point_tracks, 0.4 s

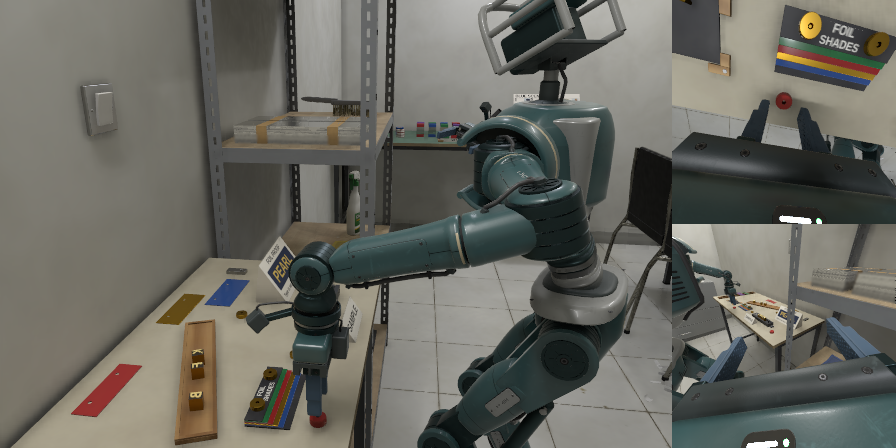R 351 -238 1509, -77 27 -58, -63 -47 62, 110. L -27 257 774, 0 95 32, 15 -32 94, 40. Base. Camera 534, -1 -95 -31
0: (480.6, 134.1, 1.578)
1: (473.2, 149.7, 1.469)
2: (438.7, 133.1, 1.549)
10: (315.6, 324.4, 0.736)
11: (320.1, 383.1, 0.802)
12: (312.9, 408.4, 0.747)
base: (0.000, 0.000, 0.000)

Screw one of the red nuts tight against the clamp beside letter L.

0: (480.6, 134.1, 1.578)
1: (473.2, 149.6, 1.469)
2: (438.7, 133.1, 1.549)
10: (315.2, 341.3, 0.746)
11: (320.0, 398.3, 0.812)
12: (312.9, 424.2, 0.756)
